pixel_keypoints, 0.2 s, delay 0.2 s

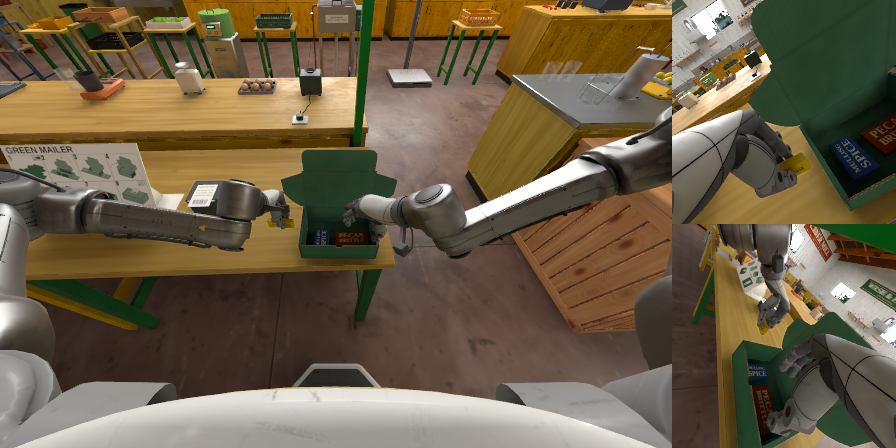R 70 15 603, -9 47 88, -76 -60 24, 63, tips 12 11 134, 25 91 136, 6 90 136, -11 91 131. L -162 -11 689, 11 61 78, 0 79 -61, 10, tips 16 -33 135, 25 -57 136, 7 -60 136, -12 -61 131. Base. Head 0 52. Camera 1463, 0 -62 -79

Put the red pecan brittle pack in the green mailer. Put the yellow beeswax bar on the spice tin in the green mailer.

R546452506548498520517478496t500500500i500499500m500500500r500500500 L468450505476496509476488500t501484496i497510496m500501500r500502499 B500500500 E500500
